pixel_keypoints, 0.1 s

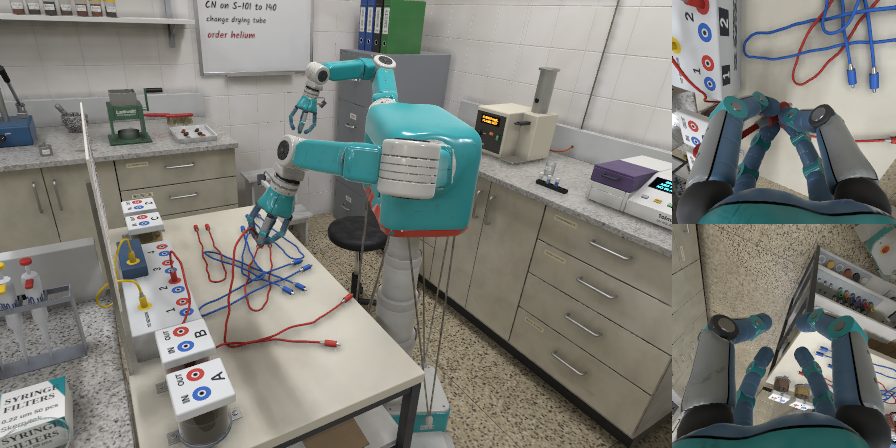R -138 -364 1649, -33 86 39, 9 44 -89, 34, tips 0 -24 124, 24 0 123, 0 24 123, -24 0 123. L -165 33 978, -39 85 35, 12 -33 94, 4, tips 0 3 120, 14 0 121, 0 -15 121, -6 0 121. Base. Camera 649, 4 -90 -44

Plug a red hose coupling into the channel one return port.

R473312500463355503463361497i500500500m500500500r500500500 L425464484402533466399535472t500477480i467499472m500534471r535500464 B500500500
